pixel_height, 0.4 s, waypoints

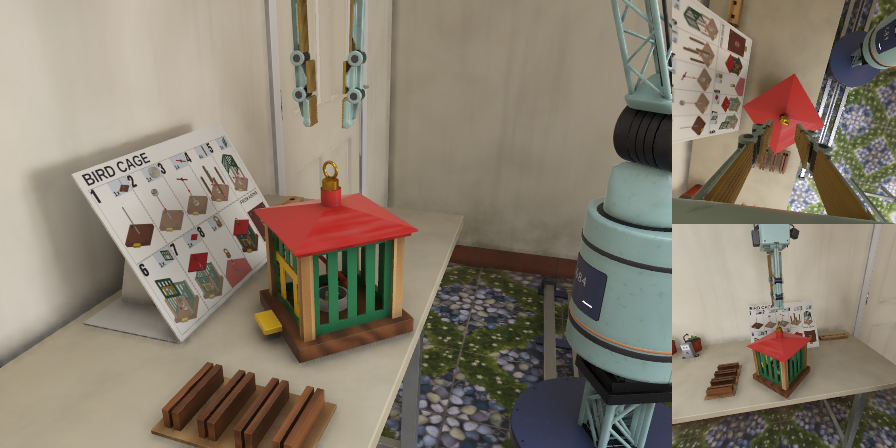R -11 125 771, 0 100 0, 97 0 -26, 45. Base. Camera 475, 0 37 93, 100 1 0

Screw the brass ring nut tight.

R328089377500500499500 B500500500
